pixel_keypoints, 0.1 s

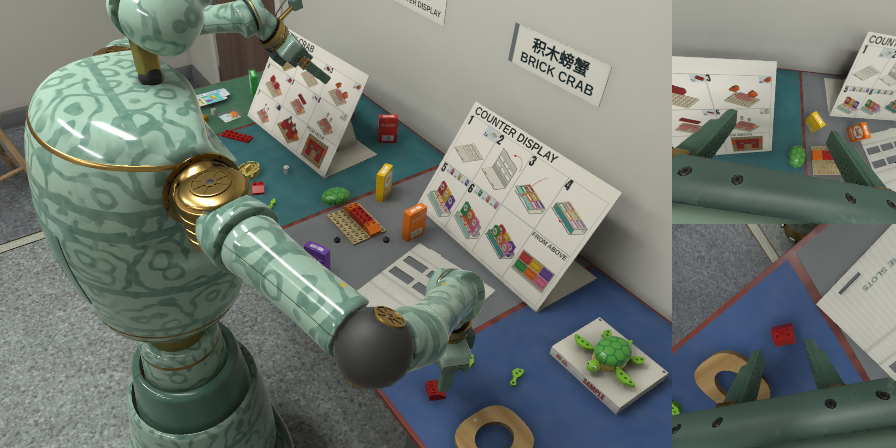R 187 267 1043, 0 75 66, -16 -65 74, 49. L -49 -375 1382, 66 35 67, 38 61 -70, 108. Base. Camera 956, 0 -75 -66

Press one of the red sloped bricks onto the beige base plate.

R609664510606749509595701509 L443223500 B500500500
